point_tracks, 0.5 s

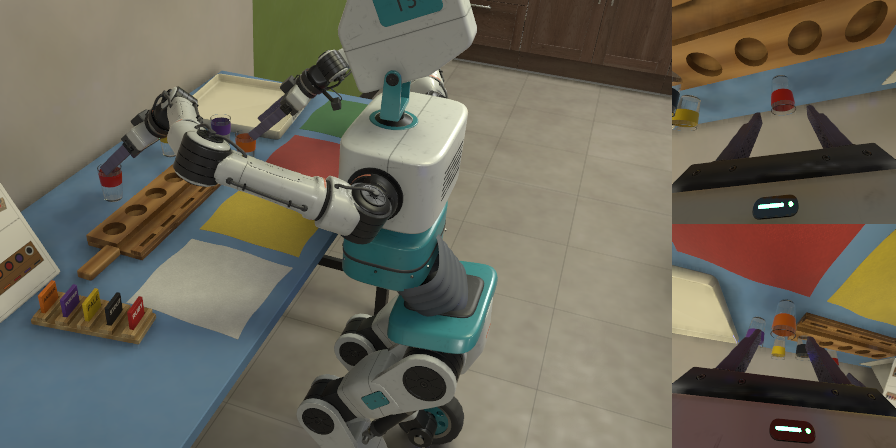R -198 -253 1909, -73 50 47, -16 54 -83, 84. L -501 -149 1721, -67 39 63, -44 48 -76, 84. Base. Camera 961, 4 -83 -55
0: (291.1, 98.1, 1.853)
1: (263.3, 116.7, 1.952)
2: (253.4, 133.8, 1.866)
10: (145.7, 134.7, 1.645)
11: (104.5, 168.2, 1.681)
12: (134.2, 149.8, 1.760)
base: (0.000, 0.000, 0.000)

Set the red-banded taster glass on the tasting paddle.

0: (291.1, 98.0, 1.853)
1: (263.4, 116.7, 1.952)
2: (253.4, 133.8, 1.866)
10: (143.1, 139.9, 1.658)
11: (102.2, 173.0, 1.695)
12: (131.7, 154.6, 1.774)
